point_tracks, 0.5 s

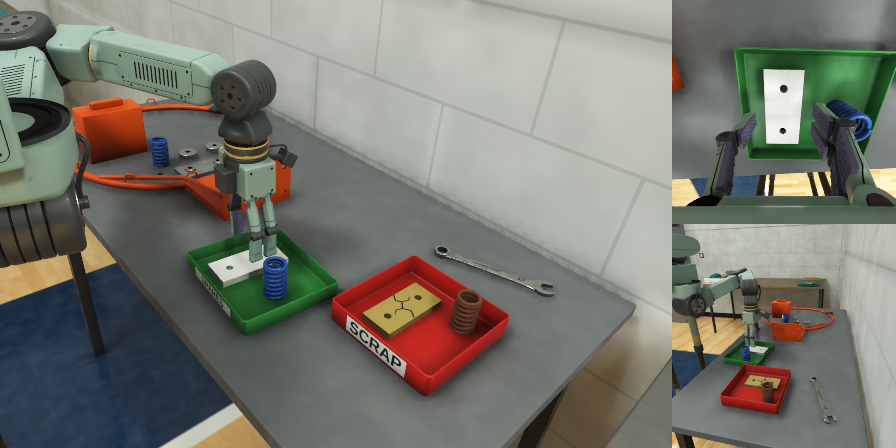R -141 22 827, -6 84 53, 62 45 -64, 70. Base. Camera 536, 7 -84 -54
0: (246.2, 170.4, 0.763)
1: (235.1, 223.9, 0.856)
2: (263.1, 250.0, 0.798)
base: (0.000, 0.000, 0.000)

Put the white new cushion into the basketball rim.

0: (245.7, 183.9, 0.773)
1: (234.5, 234.9, 0.867)
2: (261.6, 262.0, 0.808)
